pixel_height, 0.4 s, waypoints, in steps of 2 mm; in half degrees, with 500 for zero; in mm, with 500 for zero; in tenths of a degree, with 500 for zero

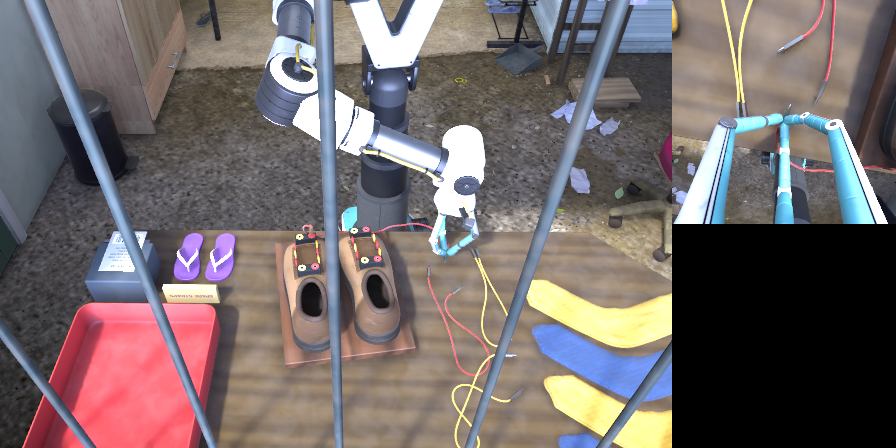R 231 1022 893, 0 100 0, -94 0 33, 2, tips 0 -9 199, 4 4 199, -6 4 199. Base. Camera 1835, -1 72 69, 100 2 0

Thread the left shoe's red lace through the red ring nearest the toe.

R446241420500500500498t500507498i493495497m506495497 B500500500
